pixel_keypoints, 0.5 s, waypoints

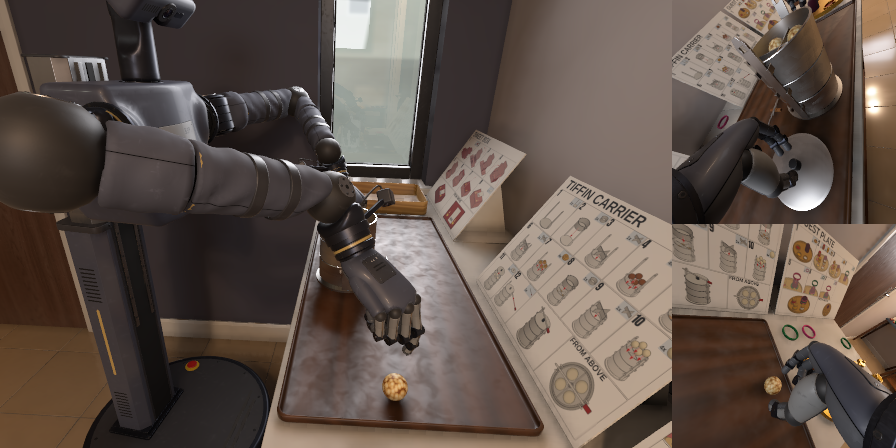R 81 164 534, 4 89 45, 68 30 -66, 27, tips 15 17 124, 15 76 126, 7 44 74, -10 40 66, -21 39 60. L 25 17 993, -3 92 39, -62 -32 72, 30, tips 15 -25 124, 24 -69 125, 6 -69 126, -10 -40 66, -21 -39 59. Base. Camera 454, 3 -92 -39

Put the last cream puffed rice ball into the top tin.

R560614487544699491573728485t500500500i500500500m500500500r500499500l501500499 L510445500502502503515513497t500500500i500500500m500500500r500500500l500500499 B500500500
